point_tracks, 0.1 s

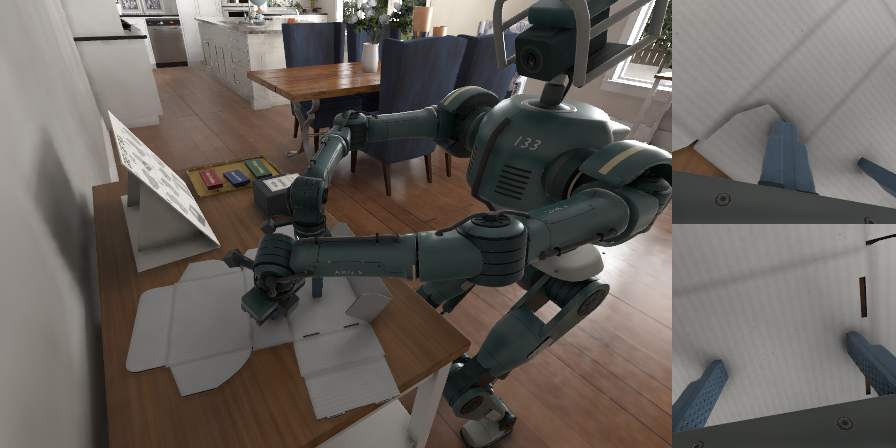R -59 114 800, -3 84 55, -30 -53 79, 109. L -123 173 688, -17 58 79, 64 -55 54, 0. Base. Camera 551, 2 -84 -55
0: (308.5, 229.7, 0.734)
1: (316.6, 292.8, 0.748)
2: (302.8, 256.1, 0.851)
10: (274.0, 284.0, 0.593)
11: (275.8, 307.8, 0.694)
12: (268.3, 314.8, 0.683)
base: (0.000, 0.000, 0.000)

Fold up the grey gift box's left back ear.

0: (309.1, 235.8, 0.743)
1: (318.1, 297.9, 0.758)
2: (303.7, 260.8, 0.861)
10: (273.1, 275.1, 0.568)
11: (284.3, 296.6, 0.677)
12: (257.6, 314.4, 0.648)
